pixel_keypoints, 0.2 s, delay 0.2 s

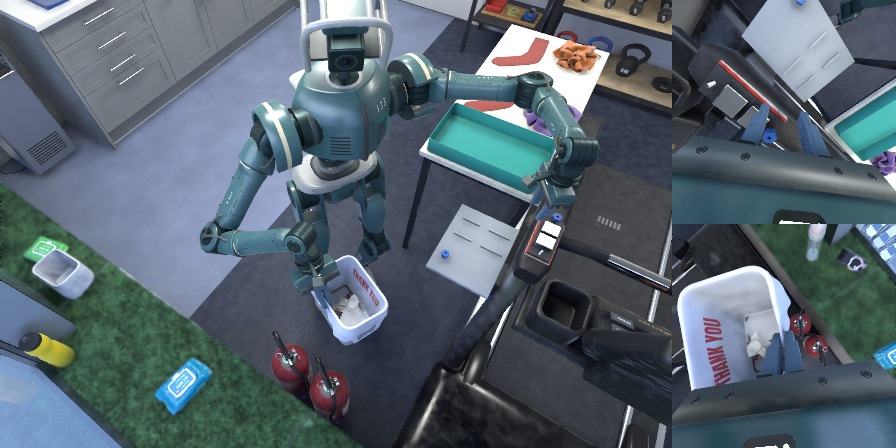R -26 204 1023, 27 82 51, -85 45 -28, 5. L 524 -41 1018, 2 55 84, 0 -84 55, 41. Base. Camera 1990, -2 -55 -83

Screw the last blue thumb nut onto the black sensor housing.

R475563500492613499486617501 L684427524657462516677481527 B500500500
